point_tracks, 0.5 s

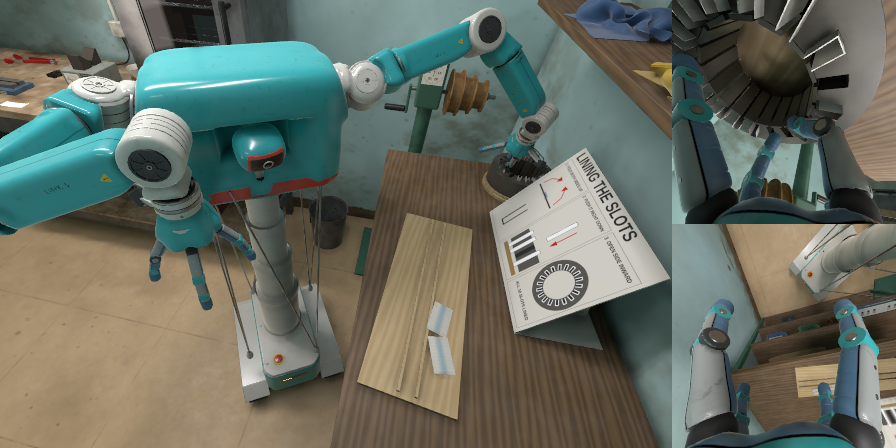R -210 65 521, -3 70 71, 95 -19 24, 126, tips 0 -73 123, 72 0 123, 0 72 123, -72 0 123. L 581 -215 1095, 10 34 94, -37 89 -28, 15, tips 0 14 124, 96 0 108, 0 -14 124, -97 0 108. Base. Camera 1605, 3 -71 -71
0: (180.9, 208.0, 0.435)
1: (153.9, 274.1, 0.503)
2: (250.0, 253.6, 0.538)
3: (0.000, -0.073, 0.123)
4: (0.072, 0.000, 0.123)
5: (0.000, 0.072, 0.123)
6: (-0.072, 0.000, 0.123)
10: (524.1, 138.0, 0.982)
11: (507.3, 163.2, 1.090)
12: (509.6, 154.6, 1.099)
13: (0.000, 0.014, 0.124)
14: (0.096, 0.000, 0.108)
15: (0.000, -0.014, 0.124)
16: (-0.097, 0.000, 0.108)
base: (0.000, 0.000, 0.000)

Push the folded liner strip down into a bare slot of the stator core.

0: (180.8, 208.0, 0.435)
1: (153.7, 274.0, 0.503)
2: (249.9, 253.4, 0.538)
10: (522.5, 136.8, 0.984)
11: (505.8, 162.0, 1.091)
12: (508.1, 153.4, 1.101)
13: (0.000, 0.014, 0.123)
16: (-0.096, 0.000, 0.108)
